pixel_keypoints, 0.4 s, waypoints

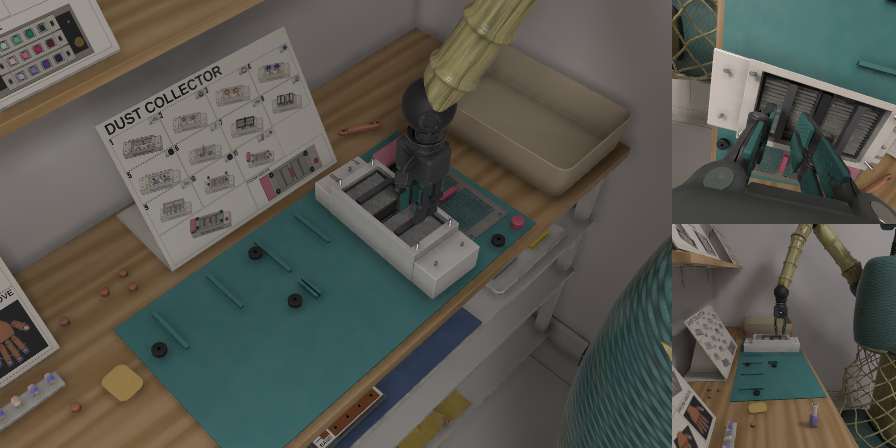R 146 -36 1356, 0 65 76, -66 -57 49, 29. Base. Camera 1124, 0 -65 -76

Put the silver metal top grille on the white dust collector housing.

R619350573622430569603409568 B500500500
